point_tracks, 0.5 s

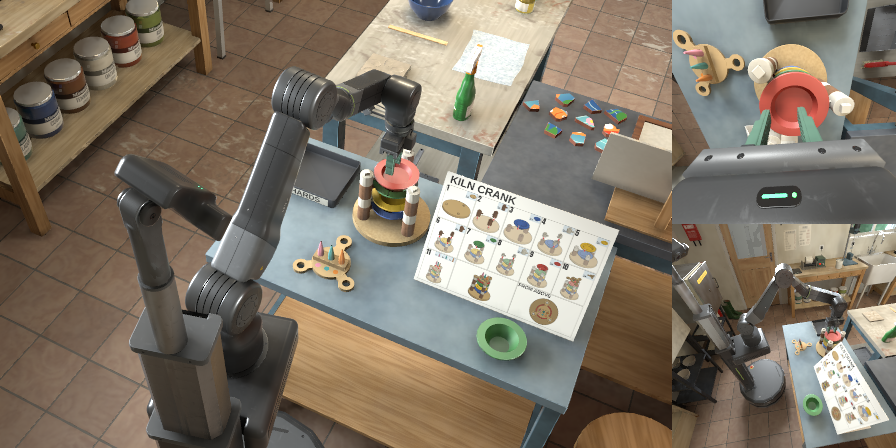R 147 -152 1902, -4 67 74, 43 -66 62, 38. Base. Camera 1531, 3 -66 -75
0: (397.2, 127.9, 1.813)
1: (388.1, 170.5, 1.884)
2: (396.8, 156.8, 1.920)
base: (0.000, 0.000, 0.000)

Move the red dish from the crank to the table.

0: (401.1, 128.1, 1.827)
1: (392.0, 170.4, 1.899)
2: (400.6, 156.6, 1.934)
